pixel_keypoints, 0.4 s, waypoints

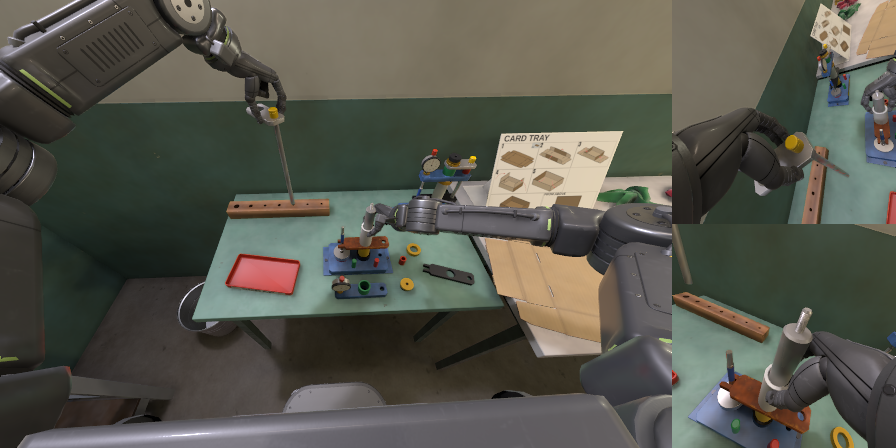R 95 10 651, -43 58 70, -4 -78 63, 30, tips 13 16 104, 21 58 105, 6 58 105, -8 34 49, -18 33 45. L -142 -234 477, 0 64 77, -68 56 -47, 35, tips 14 -14 104, 21 -61 105, 6 -62 105, -8 -36 47, -18 -35 43. Base. Head -3 50. Camera 688, 0 -64 -77

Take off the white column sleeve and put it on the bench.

R557459490533508498531494484t503522494i498489497m500489496r500502497l500502499 L417228497425338505440330490t504462485i498520494m498519493r500501500l500500500 B500500500 E500500
